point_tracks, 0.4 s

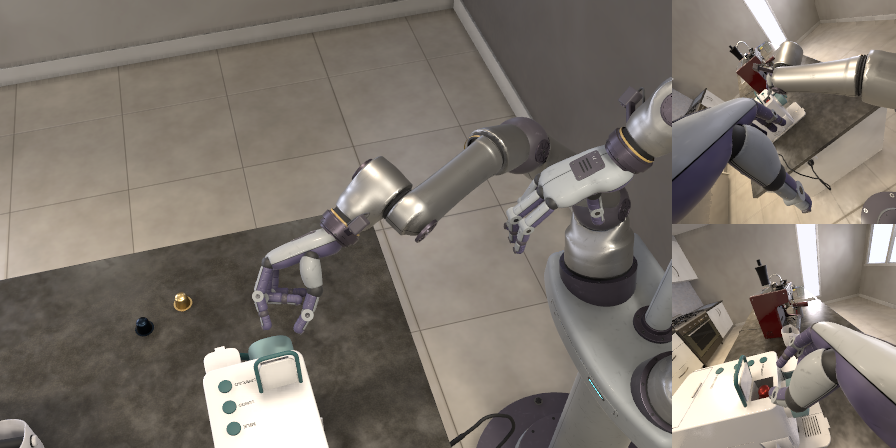R -79 146 1173, -12 99 2, -99 -12 9, 12, tips 17 27 137, 25 75 138, 5 36 97, -11 31 87. L 317 -1 1128, 4 65 76, 99 -13 6, 106, tips 17 12 136, 28 -115 137, 5 -116 138, -18 -116 134. Camera 1291, -4 -65 -76
0: (291.9, 241.1, 1.170)
1: (292.9, 321.9, 1.171)
2: (271.8, 319.0, 1.174)
3: (0.017, 0.027, 0.137)
4: (0.025, 0.075, 0.138)
5: (0.005, 0.036, 0.097)
6: (-0.011, 0.031, 0.087)
10: (570.4, 163.4, 1.036)
11: (596.7, 216.2, 1.132)
12: (512.2, 227.9, 1.124)
13: (0.017, 0.012, 0.136)
14: (0.028, -0.115, 0.137)
15: (0.005, -0.116, 0.138)
16: (-0.018, -0.116, 0.134)

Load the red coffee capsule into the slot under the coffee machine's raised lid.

0: (313.3, 195.3, 1.181)
1: (314.5, 275.3, 1.182)
2: (293.4, 272.6, 1.185)
4: (0.024, 0.075, 0.138)
5: (0.005, 0.036, 0.099)
10: (570.6, 163.3, 1.036)
11: (596.8, 216.2, 1.132)
12: (512.3, 227.9, 1.124)
